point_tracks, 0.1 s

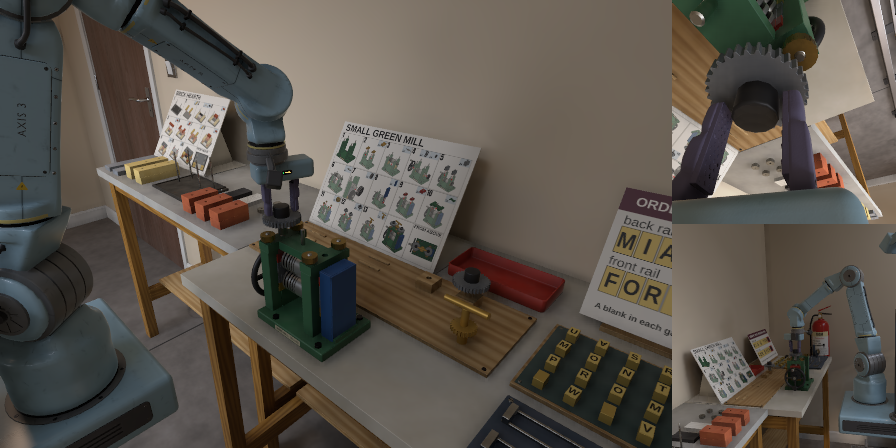R -116 -29 771, 0 90 43, -89 20 -40, 38. Base. Camera 1369, -1 -91 -42
0: (265.5, 141.0, 0.719)
1: (285.7, 204.1, 0.782)
2: (254.7, 210.0, 0.759)
base: (0.000, 0.000, 0.000)

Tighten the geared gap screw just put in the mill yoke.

0: (267.7, 141.8, 0.714)
1: (284.3, 203.1, 0.786)
2: (260.3, 213.4, 0.745)
